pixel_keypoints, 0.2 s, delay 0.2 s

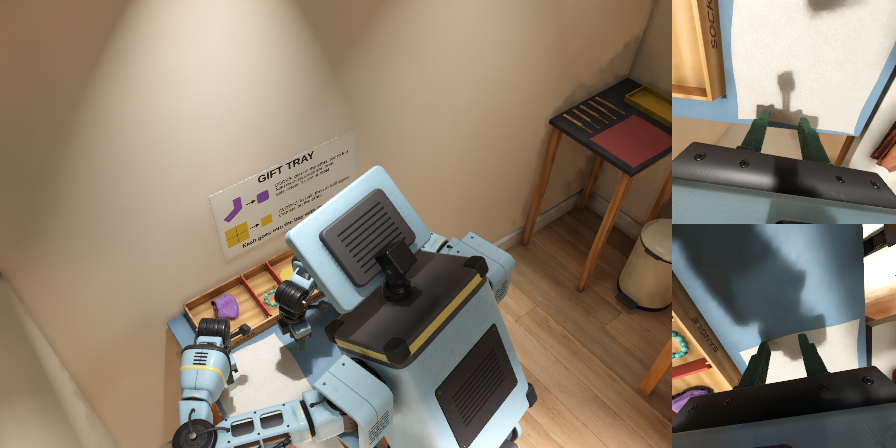R -112 334 1805, 2 69 73, 48 63 -61, 40. L -304 414 1738, 2 68 73, 48 63 -60, 40. Base. Camera 1623, -3 -68 -73

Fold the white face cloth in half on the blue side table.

R458635500456660500465683500 L384687500394734500386708500 B502504544
